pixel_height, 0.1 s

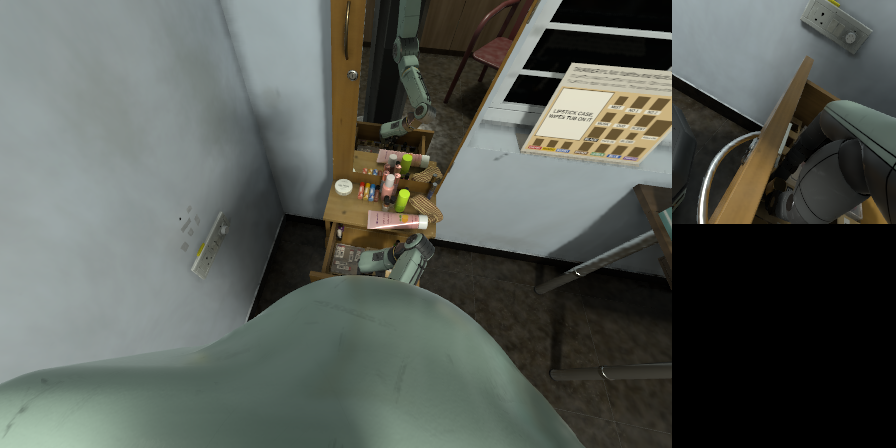R 116 954 333, -4 99 -12, -98 -1 22, 4, tips 20 39 148, 22 70 151, 8 54 76, -14 52 68. Base. Camera 1005, 0 86 51, 100 0 0

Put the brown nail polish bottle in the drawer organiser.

R367278051500500500501t500499500i500500500m500499501r500500500 B500500500
